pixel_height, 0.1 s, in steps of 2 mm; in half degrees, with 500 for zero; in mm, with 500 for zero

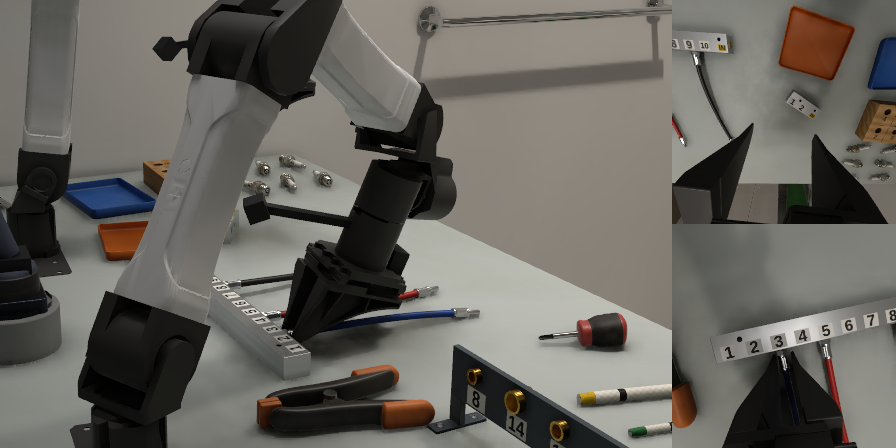R -36 457 1089, -35 93 -4, -45 -13 88, 19. L -130 323 1420, -1 100 1, -34 -2 94, 75. Camera 1278, 1 30 95, 100 -2 0

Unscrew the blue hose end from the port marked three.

R293327410470501482500 L230131478
